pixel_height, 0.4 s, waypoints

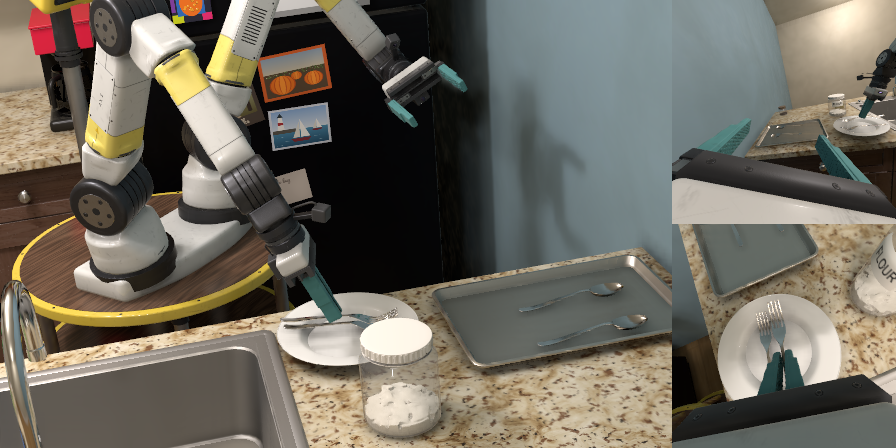R -91 911 1621, 40 91 0, 1 0 -100, 7. L 130 735 2113, 34 7 -94, -86 43 -28, 110. Camera 976, -4 42 91, 100 9 0

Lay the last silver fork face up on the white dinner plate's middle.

R334321045500500500493 L435101241500500500500
